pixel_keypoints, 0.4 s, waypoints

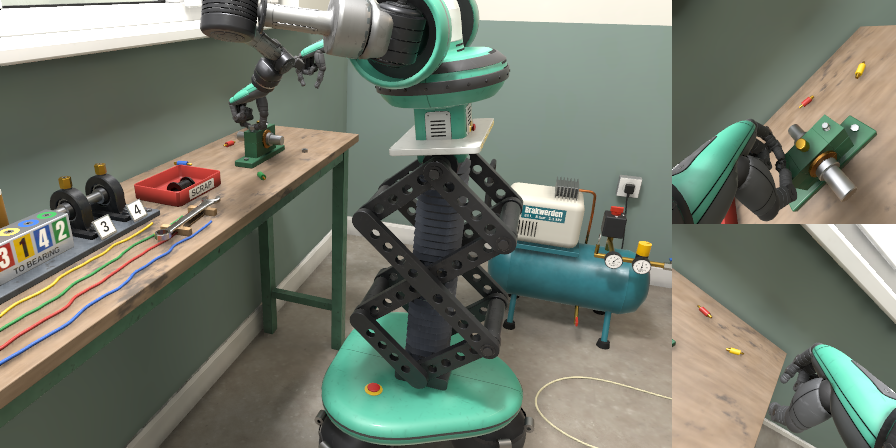R -78 -428 1646, -7 90 43, -93 -21 30, 17, tips 15 24 125, 15 69 125, 6 44 75, -10 40 66, -21 39 60. L -216 -239 1399, -1 91 41, 84 23 -49, 5, tips 17 -33 106, 18 -61 107, 6 -45 64, -10 -42 57, -22 -41 52. Base. Camera 1227, 1 -92 -40

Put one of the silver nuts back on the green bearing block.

R475227501480290500467287501t500500499i500500500m500500500r500500500l500500500 L413290500420362499411359501t500503501i500497500m500500500r500500500l501501500 B500500500
